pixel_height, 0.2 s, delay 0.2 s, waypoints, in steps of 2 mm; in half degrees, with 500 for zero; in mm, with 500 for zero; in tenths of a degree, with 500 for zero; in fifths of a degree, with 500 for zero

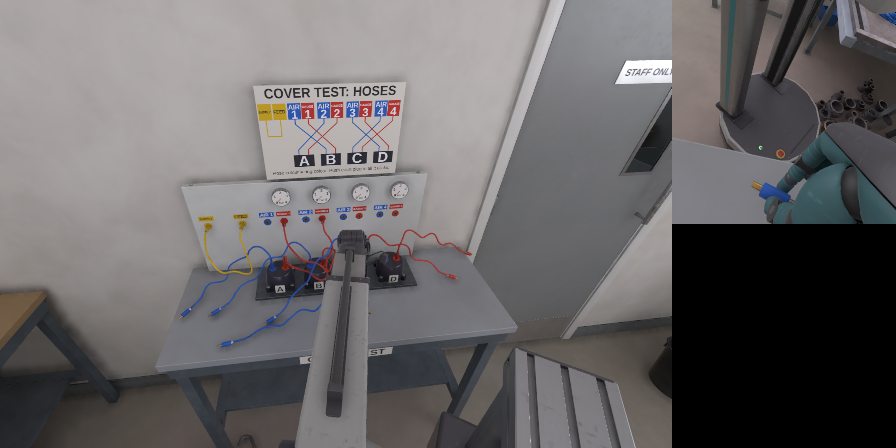R 81 747 613, 24 92 30, -23 36 -91, 0, tips 19 44 121, 15 66 122, 7 33 70, -7 28 64, -17 29 65. Base. Head -64 35. Camera 1696, 0 58 82, 100 0 0

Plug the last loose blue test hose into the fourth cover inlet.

R382290487525530525501t501514493i502486497m500500500r499500499l502501501 B500500500 E501500
